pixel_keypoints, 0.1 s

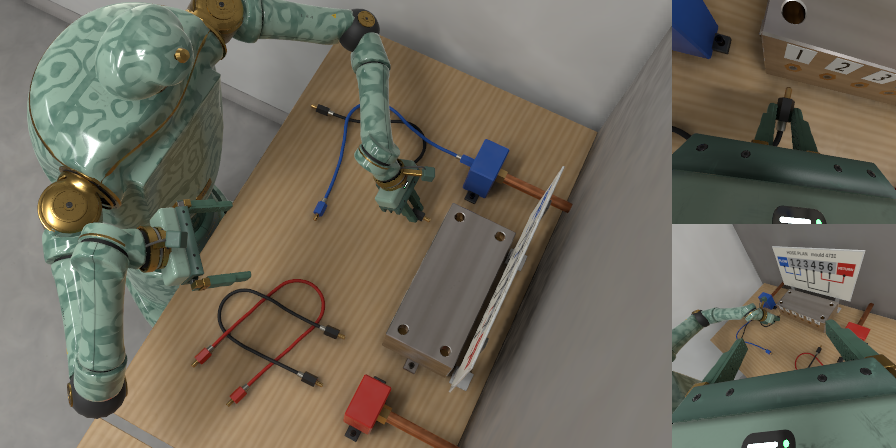R -164 27 1207, 81 -7 59, 28 92 -28, 110. L 174 -27 1680, 44 55 71, -46 82 -35, 21. Base. Camera 2415, 2 -38 -92

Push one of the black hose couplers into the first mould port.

R326534500 L562436499581489501585479497 B500500500
